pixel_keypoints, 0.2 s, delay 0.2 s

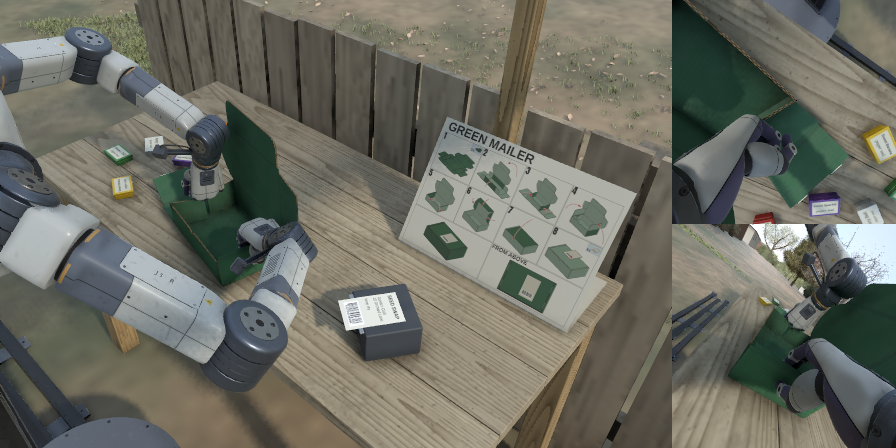R -183 70 1329, -19 53 83, -52 -77 37, 6, tips 16 41 120, 22 62 125, 7 62 125, -10 43 56, -22 42 51. L -352 -98 1514, -41 -7 91, -15 -98 -15, 0, tips 35 -65 102, 21 -42 63, 6 -40 63, -10 -38 59, -22 -38 55. Base. Camera 956, -1 -77 -64

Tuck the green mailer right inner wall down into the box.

R420502501417551502414541500t505527486i498477489m498478486r500500500l500500500 L368447508355437506356449506t500499500i499499500m500500500r501500501l499498503
